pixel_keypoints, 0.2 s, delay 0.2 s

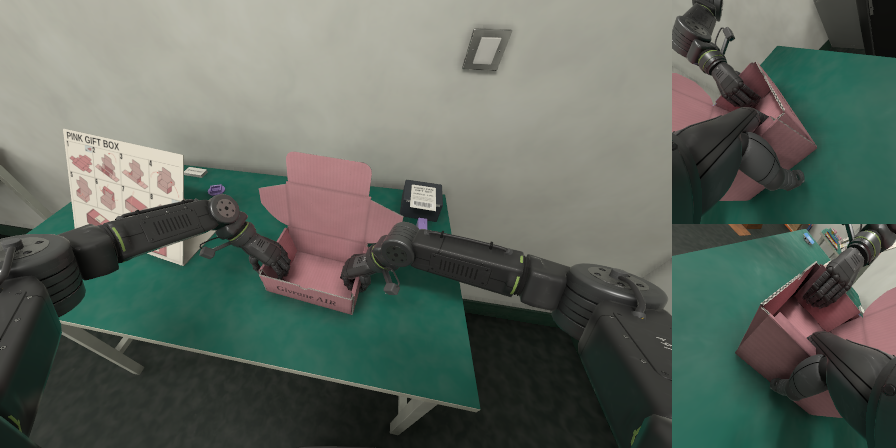R 54 159 660, 11 70 70, -95 -13 28, 8, tips 14 31 105, 18 48 105, 3 53 105, -11 51 102, -24 48 91. L -168 127 673, 0 70 71, -96 -20 19, 44, tips 13 -11 104, 17 -67 105, 3 -68 105, -11 -68 102, -23 -70 92. Base. Camera 603, 0 -70 -71

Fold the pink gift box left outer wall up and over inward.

R518554520525599515517597512t499508498i500495498m500500500r500501500l501500501 L426526497423567496444576501t500500500i500502500m500500500r500499500l500500500 B500500500
